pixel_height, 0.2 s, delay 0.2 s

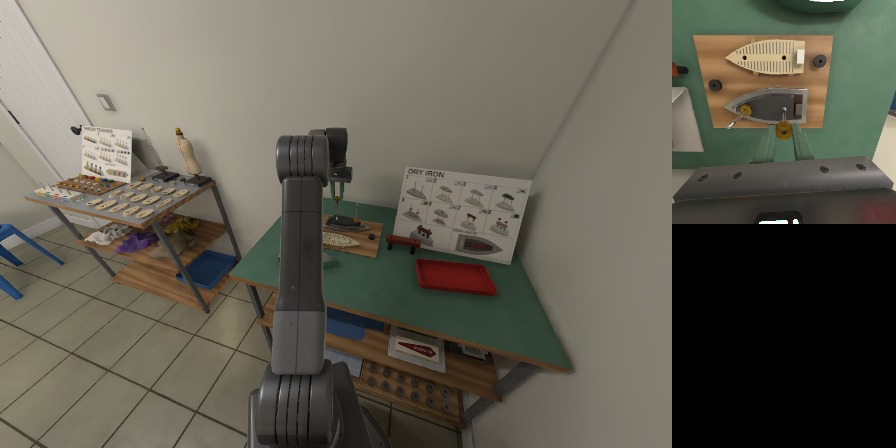R 5 451 795, 0 100 0, -98 0 20, 22. Camera 603, 0 60 80, 100 0 0

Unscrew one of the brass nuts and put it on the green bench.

R330183211500528500478
